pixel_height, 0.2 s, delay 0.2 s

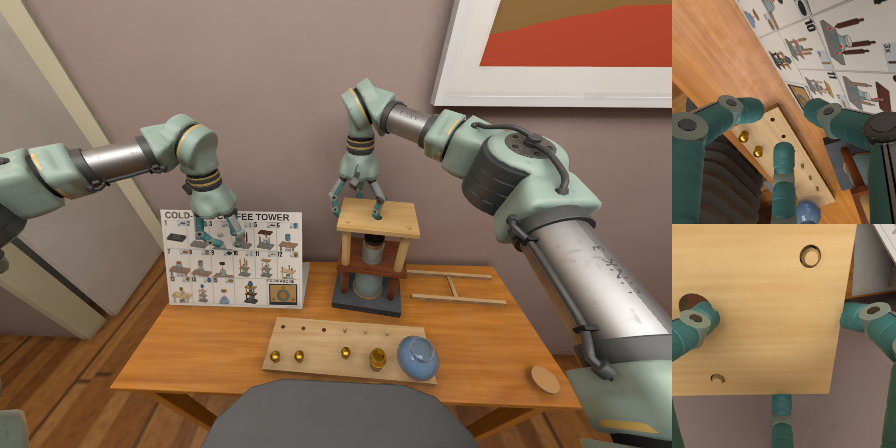R 54 331 487, 0 100 0, -76 1 65, 91, tips 0 -58 146, 46 23 147, -45 24 147. L -266 377 416, 0 100 0, 3 0 100, 36, tips 0 26 147, 23 -13 147, -23 -13 147. Base. Camera 645, 0 62 78, 100 0 0

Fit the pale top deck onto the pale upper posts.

R355210302500500500485t500530496i474477492m524477493 L228237268500500500499t500500500i500500500m500500500 B500500500
